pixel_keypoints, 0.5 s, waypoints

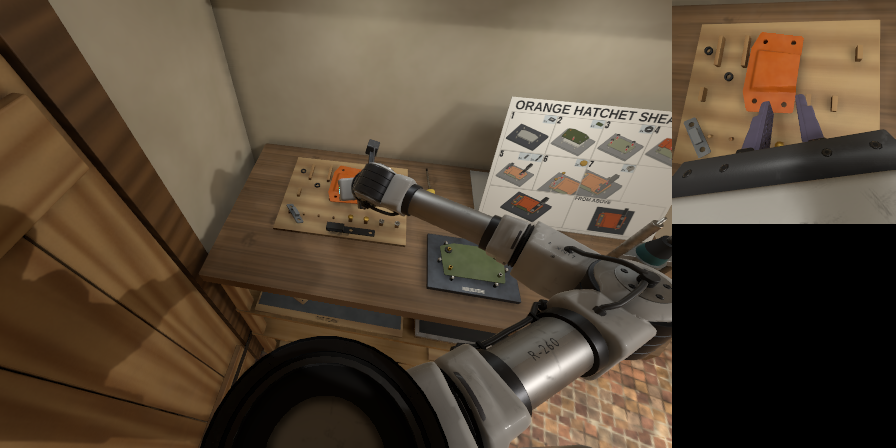R 55 -86 768, -7 -7 99, 99 -10 7, 29. Base. Camera 637, 0 -61 -79

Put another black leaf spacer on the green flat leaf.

R485422597471431579489426583 B500500500
